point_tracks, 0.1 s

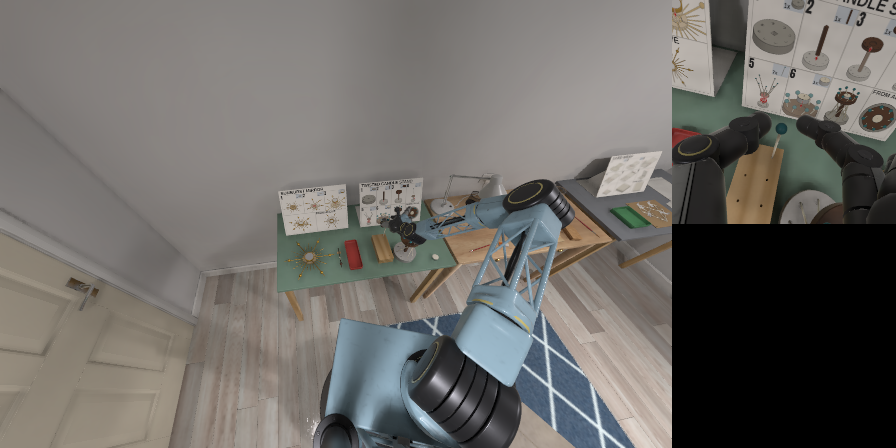R 304 -29 1277, -20 -26 94, 95 -30 12, 26, tips 0 -26 175, 30 124 157, 0 23 178, -30 125 157. Base. Camera 2011, 0 -61 -79
0: (398.2, 223.5, 1.164)
1: (384.7, 219.0, 1.275)
2: (392.0, 216.7, 1.280)
3: (0.000, -0.026, 0.175)
4: (0.030, 0.124, 0.157)
5: (0.000, 0.023, 0.178)
6: (-0.030, 0.125, 0.157)
base: (0.000, 0.000, 0.000)

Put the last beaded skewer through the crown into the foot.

0: (397.7, 224.8, 1.173)
1: (384.6, 220.2, 1.283)
2: (391.2, 218.1, 1.288)
3: (0.000, -0.024, 0.175)
5: (0.000, 0.020, 0.177)
6: (-0.030, 0.124, 0.157)
